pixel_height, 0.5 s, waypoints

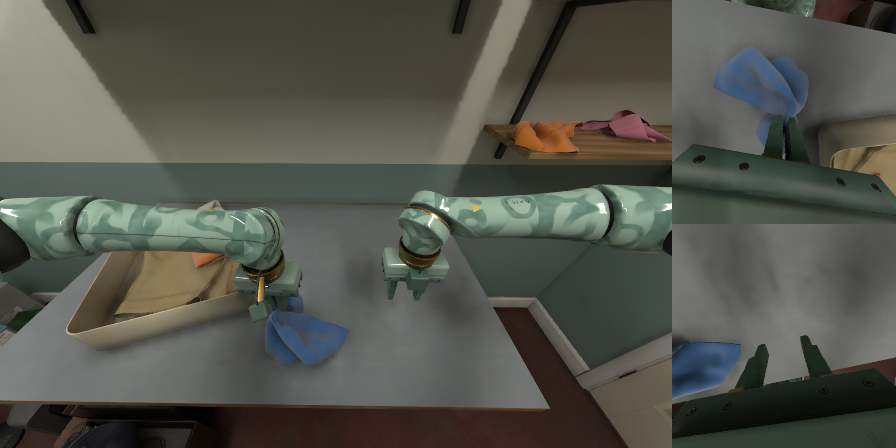R 148 432 278, 1 100 0, 100 -1 -5, 45. L -121 437 254, 1 100 3, -100 1 8, 6. Base. Head 0 40. Camera 556, 0 64 77, 100 0 0

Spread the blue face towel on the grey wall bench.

R368301099500497500499 L246317069498492500499 B500500500
